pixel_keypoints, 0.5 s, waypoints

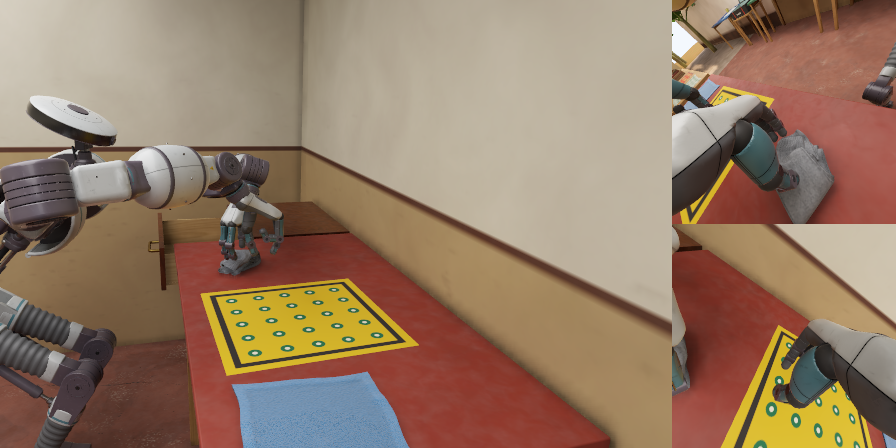R -198 68 1455, -3 96 26, 95 -5 32, 17, tips 21 31 153, 23 84 155, 8 54 93. L -310 75 1637, 0 93 36, 26 -35 90, 68, tips 22 -14 153, 30 -102 155, 6 -103 155. Base. Camera 1379, 4 -96 -26

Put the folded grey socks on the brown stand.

R428472500422536501432535499t500500499i500500500m500500500 L397500507407544509393563504t500500501i500500500m500500500
